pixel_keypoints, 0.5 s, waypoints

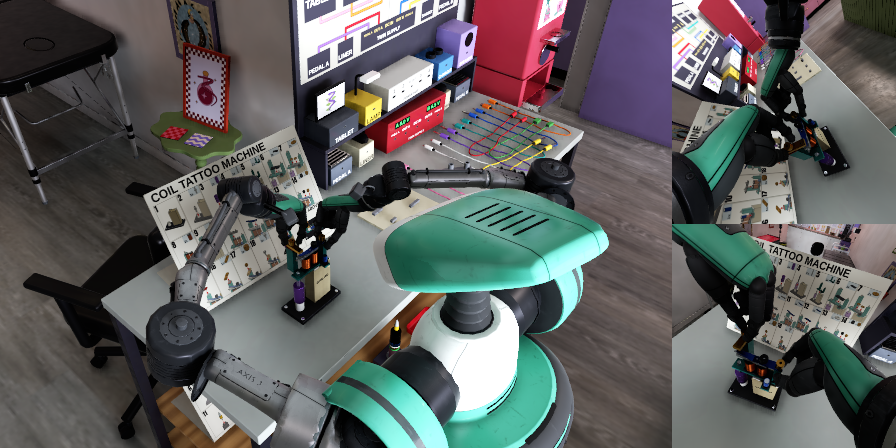R -26 37 1333, -32 88 35, -75 -46 48, 3, tips 15 34 124, 16 59 126, 7 44 63, -10 43 56, -22 42 51. L -93 32 1273, 3 74 67, -60 55 -58, 0, tips 4 -37 125, 27 -56 125, 7 -44 71, -9 -40 65, -21 -40 57. Base. Camera 1950, 0 -76 -65

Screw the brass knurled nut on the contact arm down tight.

R504451500490526501484521499t502517494i503482494m500500500r500499500l500500500 L450456500451527498459516502t512506500i489493500m500500499r500500500l499500499 B500500500
